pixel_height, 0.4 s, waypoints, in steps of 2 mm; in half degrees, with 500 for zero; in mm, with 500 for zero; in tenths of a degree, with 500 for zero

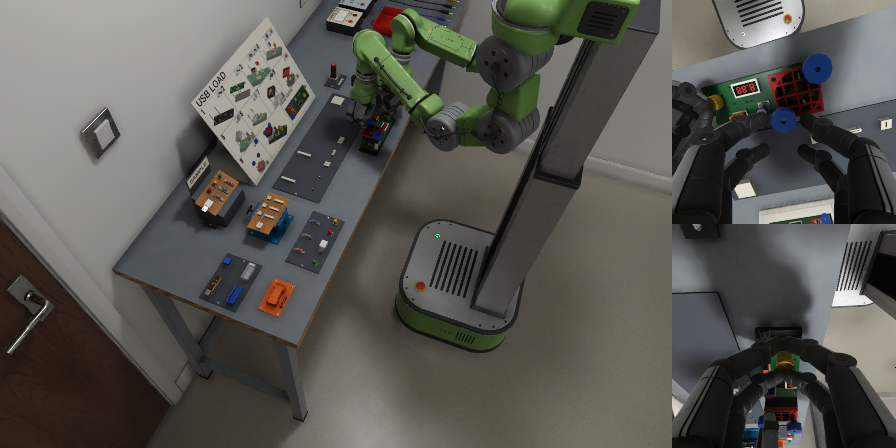R 161 1093 1227, -15 94 -32, 92 1 -40, 0, tips 18 -7 146, 18 6 146, -18 6 145, -18 -7 145. L 80 1064 1152, 0 100 0, -63 0 -78, 30, tips 19 23 147, 18 -23 147, -18 -22 146, -18 23 147. Base. Camera 1997, 0 81 58, 100 1 0

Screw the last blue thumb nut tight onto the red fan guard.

R389110447501500498500t500503499i500496498m500497500r500501500 L362120466500392500501t500501500i500500500m500500500r500500500 B500500500
